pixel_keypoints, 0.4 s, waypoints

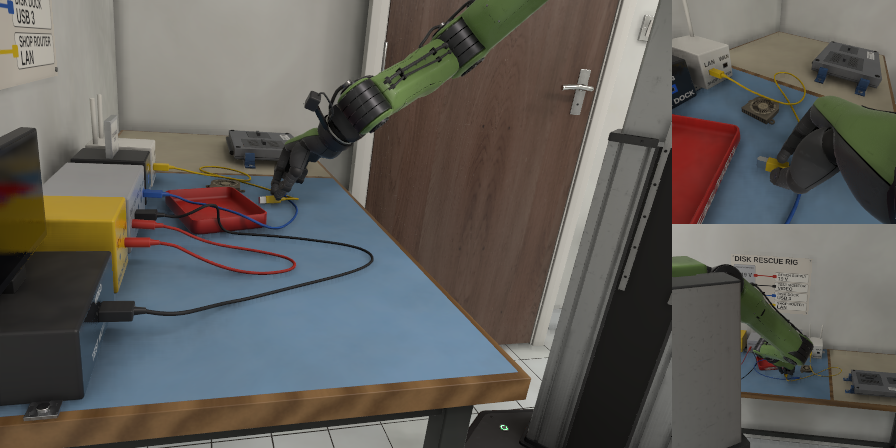R -105 -61 885, -50 86 11, -40 -34 85, 2, tips 15 33 125, 16 57 124, 6 44 74, -10 40 66. Base. Camera 268, 10 -94 -33

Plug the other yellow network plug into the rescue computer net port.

R470370517440459514436453519t500500499i499504502m500500500r500500499 B500500500
